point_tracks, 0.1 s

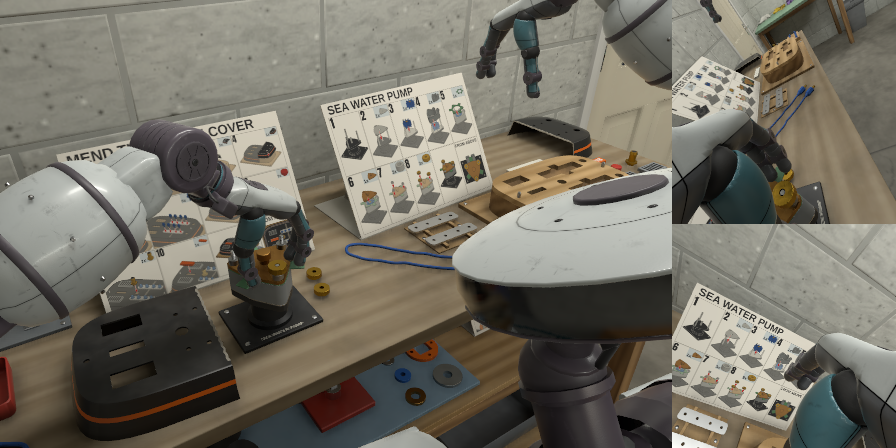R 322 -273 1009, 1 86 51, -39 -47 79, 119, tips 21 -12 152, 30 128 154, 6 128 154. L -96 63 839, 4 84 53, -70 40 -58, 62, tips 22 -16 153, 34 -99 154, 9 -98 154. Camera 632, -2 -86 -51
0: (517.0, 9.5, 0.947)
1: (532.0, 87.3, 0.954)
2: (484.2, 68.4, 1.064)
3: (0.021, -0.012, 0.152)
4: (0.030, 0.128, 0.154)
5: (0.006, 0.128, 0.154)
10: (265.2, 196.5, 0.775)
11: (253.0, 275.4, 0.816)
12: (293.2, 252.0, 0.863)
13: (0.022, -0.016, 0.153)
14: (0.034, -0.099, 0.154)
15: (0.009, -0.098, 0.154)

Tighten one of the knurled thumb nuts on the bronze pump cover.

0: (517.1, 10.3, 0.950)
1: (532.1, 87.8, 0.957)
2: (484.4, 69.1, 1.067)
3: (0.022, -0.012, 0.152)
4: (0.030, 0.128, 0.155)
10: (266.1, 196.7, 0.777)
11: (254.3, 275.4, 0.818)
12: (294.0, 251.9, 0.865)
13: (0.022, -0.017, 0.153)
